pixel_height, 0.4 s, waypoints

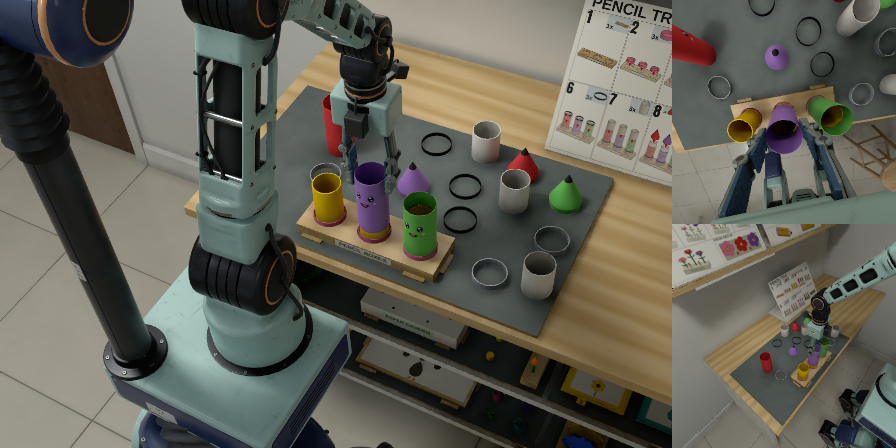R -23 1022 1017, 0 100 -1, 91 0 -42, 54. Base. Camera 1189, -6 74 67, 100 8 0

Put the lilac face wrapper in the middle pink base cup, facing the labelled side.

R371181151500500500498
